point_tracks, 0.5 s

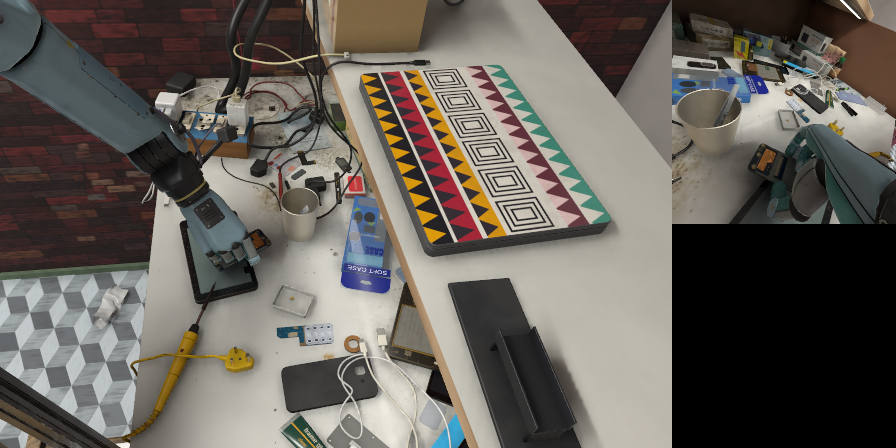R -164 45 914, 14 51 85, 61 63 -48, 25, tips 17 19 107, 17 73 108, 6 45 63, -10 42 56, -22 42 51. Camera 1521, 6 -65 -76
0: (219.6, 213.0, 0.812)
1: (235.4, 240.6, 0.925)
2: (248.8, 257.1, 0.904)
3: (0.017, 0.019, 0.107)
4: (0.017, 0.073, 0.108)
5: (0.006, 0.045, 0.063)
6: (-0.010, 0.042, 0.056)
7: (-0.022, 0.042, 0.051)

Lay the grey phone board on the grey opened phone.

0: (273.0, 239.4, 0.763)
1: (283.8, 268.4, 0.872)
2: (297.1, 277.3, 0.860)
3: (0.017, 0.025, 0.106)
4: (0.018, 0.067, 0.106)
6: (-0.011, 0.043, 0.056)
7: (-0.021, 0.042, 0.051)
